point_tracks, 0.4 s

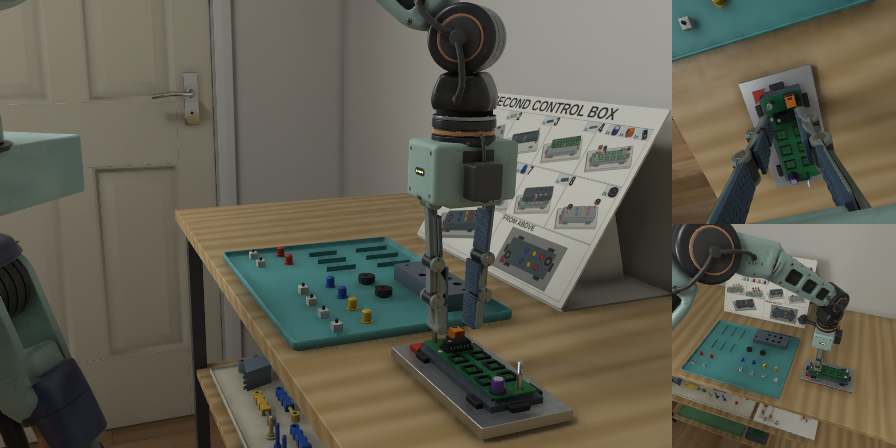R 128 91 748, 0 97 24, 94 -8 34, 30. Base. Camera 338, 0 -97 -24
0: (459.5, 198.6, 0.720)
1: (433.8, 311.4, 0.740)
2: (474.8, 305.5, 0.757)
base: (0.000, 0.000, 0.000)

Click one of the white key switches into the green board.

0: (403.3, 169.0, 0.756)
1: (380.0, 277.1, 0.777)
2: (420.2, 272.4, 0.794)
